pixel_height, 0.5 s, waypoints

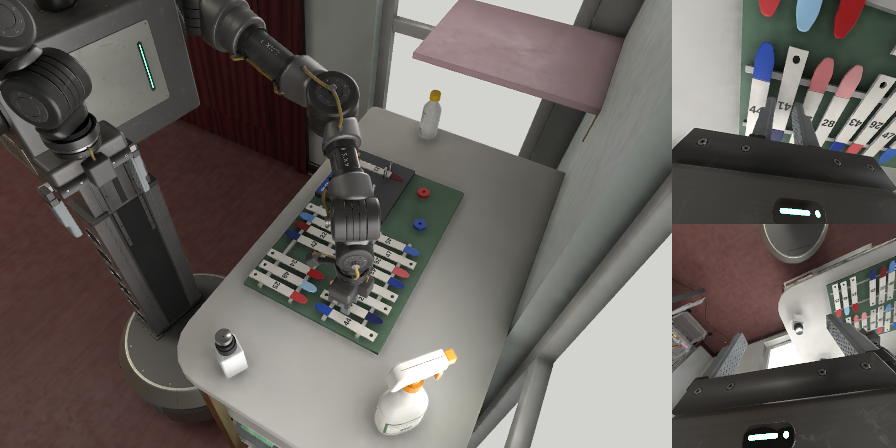R -338 548 487, 0 100 0, 63 0 78, 110. L 48 916 533, 0 100 0, 49 0 87, 24. Base. Camera 952, 2 77 64, 100 -2 0

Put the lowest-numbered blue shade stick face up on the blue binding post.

R108204404 L348303031500500500500 B500500500
